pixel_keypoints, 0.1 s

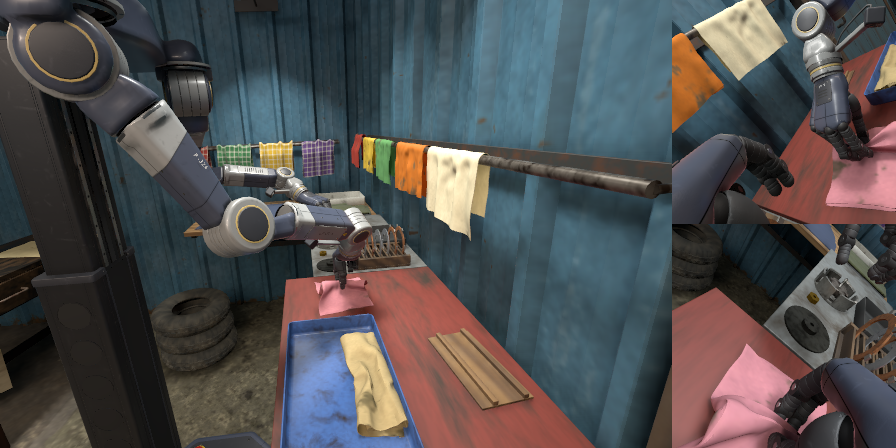R 18 173 921, 5 96 29, -18 -28 94, 1, tips 16 41 122, 22 58 125, 5 57 124, -10 43 56, -22 42 51. L -44 15 1056, 34 94 3, -70 23 68, 45, tips 15 -17 124, 24 -77 125, 6 -77 125, -10 -40 66, -21 -39 60. Base. Camera 1290, -5 -96 -29

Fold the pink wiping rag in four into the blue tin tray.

R503524496506585501504582492t502520491i498487495m500490495r500499500l500500500 L473454500t500499500i500500500m500500500r500500500l500500500 B500500500
